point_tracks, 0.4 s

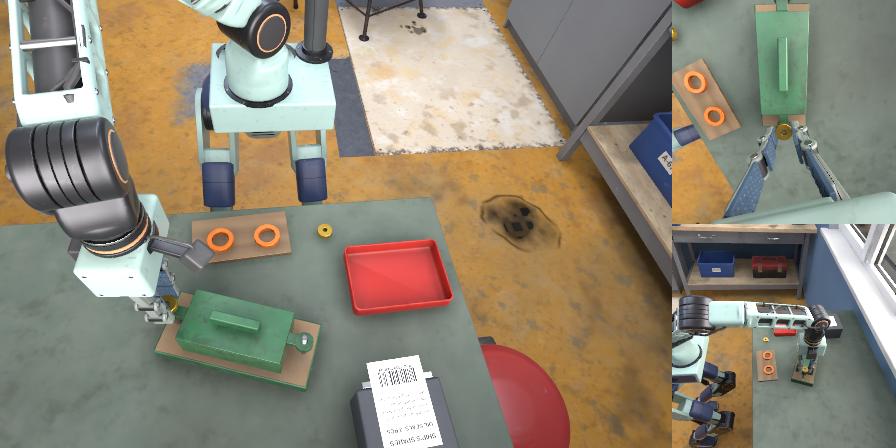R -233 104 563, -9 54 84, 4 84 -54, 25. Base. Camera 660, 9 -54 -84
0: (135.3, 258.3, 0.463)
1: (165.8, 284.8, 0.575)
2: (159.8, 316.0, 0.551)
base: (0.000, 0.000, 0.000)

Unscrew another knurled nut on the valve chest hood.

0: (132.2, 257.3, 0.460)
1: (154.9, 295.8, 0.562)
2: (165.1, 304.6, 0.557)
